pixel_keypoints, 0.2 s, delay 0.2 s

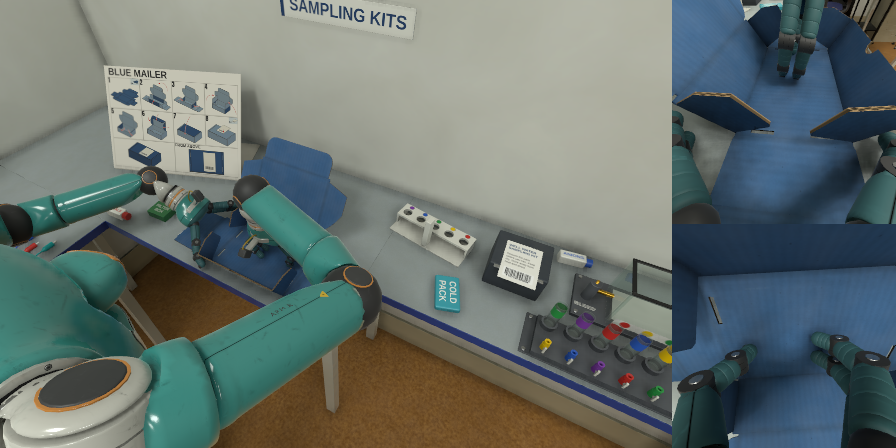R -146 78 900, 6 58 81, -88 -36 32, 59, tips 0 -39 145, 12 38 146, -12 38 146. L -268 32 950, 79 59 15, -42 70 -58, 126, tips 0 102 126, 12 -103 129, -12 -99 131. Base. Camera 724, -1 -69 -72

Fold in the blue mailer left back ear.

R429509509454561506425540509t500500500i500511502m500501500 L359477498382549500413491496t500500500i500500500m500497497 B500500500
